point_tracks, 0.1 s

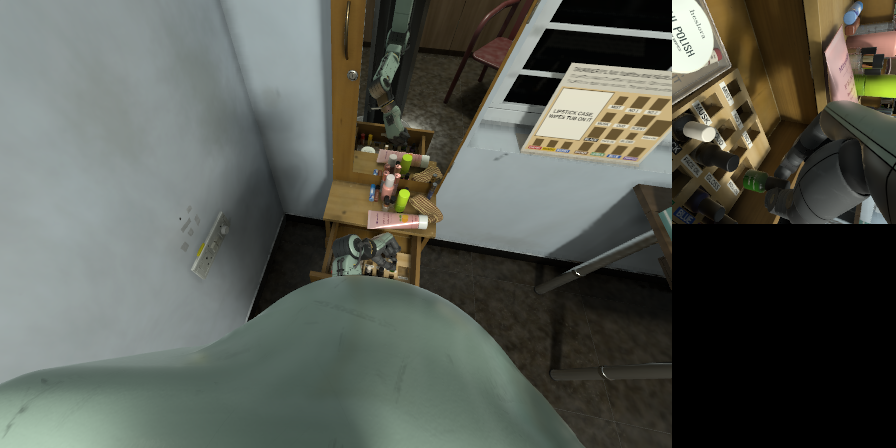R 200 135 945, 64 64 42, 28 -70 65, 3, tips 21 41 148, 22 71 151, 8 54 76, -14 52 68. Base. Camera 1005, 0 -51 -86
0: (372.4, 240.5, 0.894)
1: (391.7, 264.3, 0.937)
2: (392.7, 259.0, 0.952)
3: (0.021, 0.041, 0.148)
4: (0.022, 0.071, 0.151)
5: (0.008, 0.054, 0.076)
6: (-0.014, 0.052, 0.068)
base: (0.000, 0.000, 0.000)

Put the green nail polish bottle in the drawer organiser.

0: (373.5, 239.7, 0.893)
1: (389.4, 267.9, 0.928)
2: (391.6, 263.7, 0.940)
3: (0.024, 0.053, 0.145)
4: (0.024, 0.060, 0.146)
